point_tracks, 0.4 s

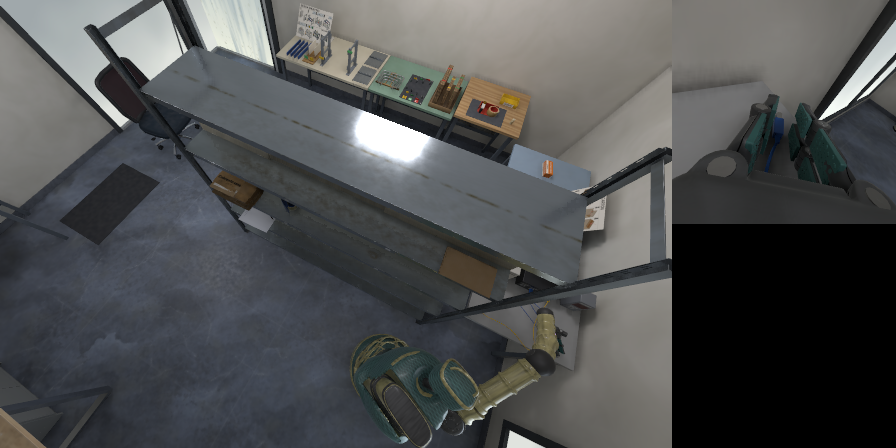R 1360 780 1575, 30 95 -2, -94 29 -15, 25. Base. Camera 1776, 2 -42 -91
0: (549.9, 330.9, 1.577)
1: (559.0, 348.4, 1.578)
2: (553.0, 351.0, 1.571)
base: (0.000, 0.000, 0.000)

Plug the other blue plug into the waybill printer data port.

0: (548.9, 330.9, 1.584)
1: (557.9, 348.3, 1.585)
2: (551.9, 350.9, 1.579)
